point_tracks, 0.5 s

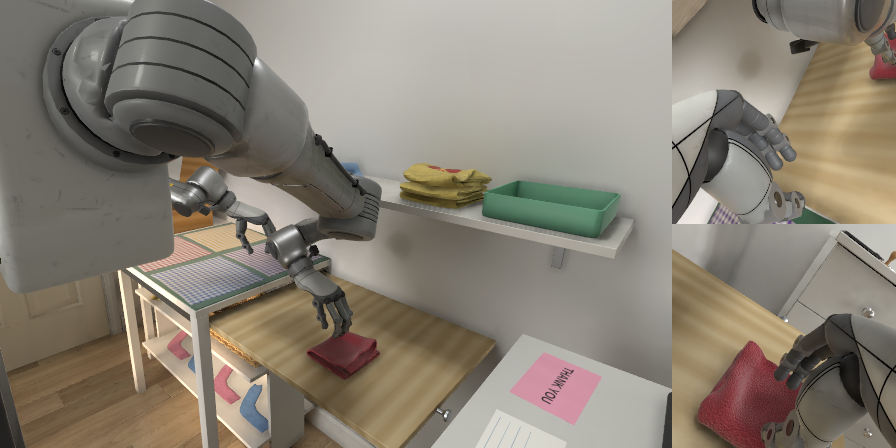R -5 247 934, 16 96 21, 72 4 -69, 43, tips 14 21 134, 25 80 135, 7 80 135, -11 81 132. L -221 70 1100, 10 91 41, -99 14 -6, 31, tips 15 -27 134, 25 -74 136, 6 -74 136, -12 -75 132. Base. Camera 1299, 2 -96 -29
0: (325.0, 278.5, 0.908)
1: (324.0, 321.9, 0.956)
2: (342.6, 327.6, 0.912)
3: (0.014, 0.021, 0.134)
4: (0.025, 0.080, 0.135)
5: (0.007, 0.080, 0.135)
6: (-0.011, 0.081, 0.132)
10: (249.7, 208.6, 1.052)
11: (248.7, 248.7, 1.099)
12: (266.6, 246.2, 1.102)
13: (0.015, -0.027, 0.134)
14: (0.025, -0.074, 0.136)
15: (0.006, -0.074, 0.136)
16: (-0.012, -0.075, 0.132)
base: (0.000, 0.000, 0.000)

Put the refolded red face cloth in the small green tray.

0: (322.1, 288.7, 0.927)
1: (321.9, 330.8, 0.975)
2: (339.0, 337.2, 0.929)
10: (249.7, 208.6, 1.052)
11: (248.8, 248.7, 1.099)
12: (266.7, 246.2, 1.102)
13: (0.014, -0.027, 0.134)
